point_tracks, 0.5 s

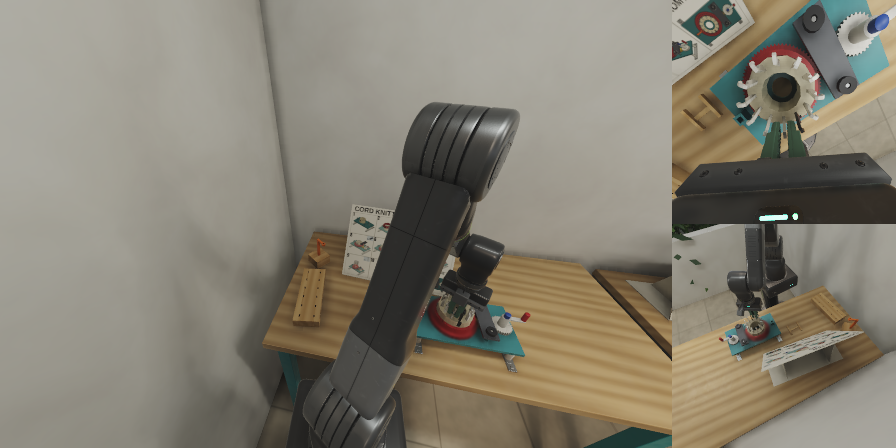R 346 254 670, 0 82 57, 74 38 -55, 9. Base. Camera 1562, 0 -82 -57
0: (467.2, 282.4, 0.602)
1: (448.4, 307.1, 0.678)
2: (458.6, 313.0, 0.662)
base: (0.000, 0.000, 0.000)

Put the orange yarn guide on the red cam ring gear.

0: (469.6, 274.6, 0.588)
1: (450.2, 300.7, 0.664)
2: (460.9, 306.7, 0.648)
